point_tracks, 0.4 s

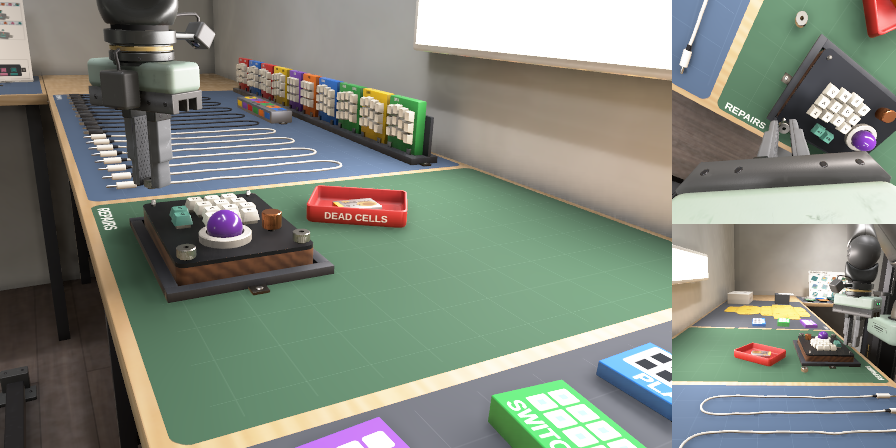R -202 -54 643, -3 94 34, 90 17 -39, 15. Base. Camera 235, 3 -94 -34
0: (141.6, 60.1, 0.602)
1: (138.1, 171.2, 0.650)
2: (163.1, 175.5, 0.636)
base: (0.000, 0.000, 0.000)

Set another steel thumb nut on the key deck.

0: (142.6, 74.2, 0.607)
1: (144.3, 184.4, 0.652)
2: (158.5, 187.0, 0.644)
